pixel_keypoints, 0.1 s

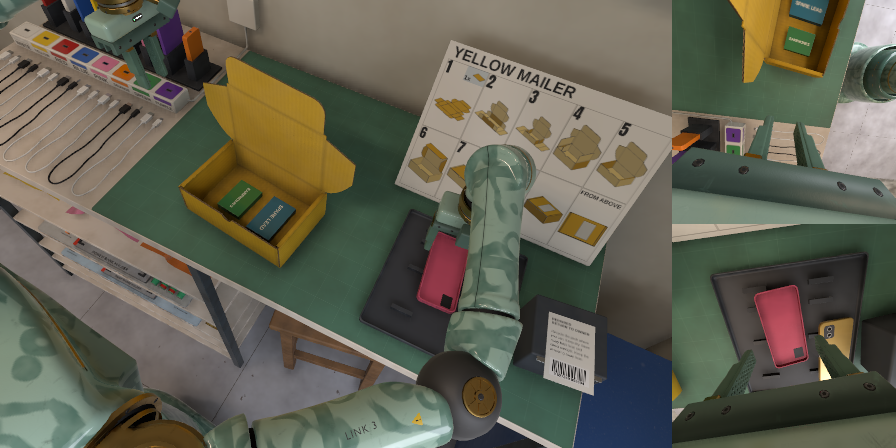R 208 46 764, -6 55 83, 94 31 -14, 83. L -314 -255 747, 2 58 81, -52 70 -49, 29. Base. Camera 747, 7 -54 -84

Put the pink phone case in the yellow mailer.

R641487512587526510646557513 L287172501 B500500500
